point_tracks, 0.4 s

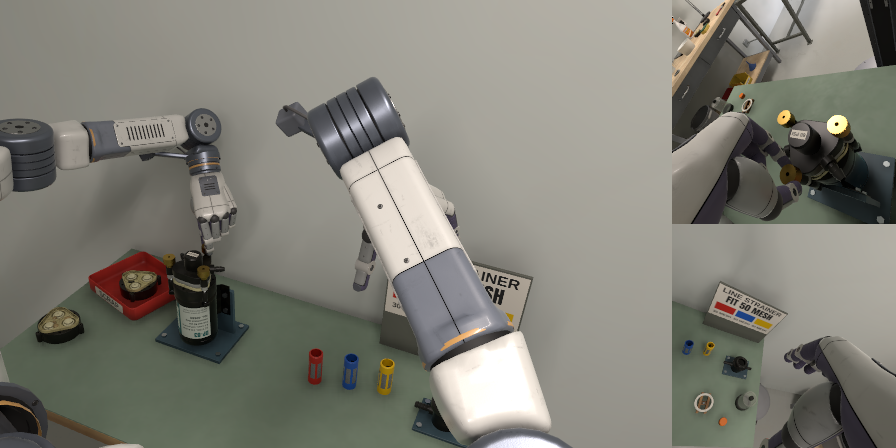R 67 41 717, -6 86 51, 67 -35 66, 96, tips 15 -12 123, 21 106 124, 4 106 125, -13 107 122, -28 104 102. L -249 41 1200, -5 85 52, -37 -50 78, 7, tips 16 -32 124, 16 -62 125, 7 -45 63, -10 -43 56, -22 -42 51. Camera 875, 6 -85 -52
0: (404.7, 165.2, 0.655)
1: (360.7, 279.3, 0.679)
2: (421.5, 240.3, 0.755)
3: (0.015, -0.012, 0.123)
4: (0.021, 0.106, 0.124)
5: (0.004, 0.106, 0.125)
6: (-0.013, 0.107, 0.122)
7: (-0.028, 0.104, 0.102)
10: (202.8, 189.4, 1.138)
11: (205.2, 240.4, 1.211)
12: (208.1, 247.6, 1.190)
13: (0.016, -0.032, 0.124)
14: (0.016, -0.062, 0.125)
15: (0.007, -0.045, 0.063)
16: (-0.010, -0.043, 0.056)
17: (-0.022, -0.042, 0.051)

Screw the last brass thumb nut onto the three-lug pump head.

0: (404.8, 165.4, 0.655)
1: (360.6, 279.6, 0.678)
2: (421.5, 240.5, 0.755)
10: (202.7, 188.4, 1.135)
11: (204.6, 239.1, 1.209)
12: (207.0, 247.3, 1.186)
13: (0.016, -0.030, 0.124)
14: (0.015, -0.064, 0.124)
15: (0.007, -0.044, 0.064)
17: (-0.022, -0.041, 0.051)
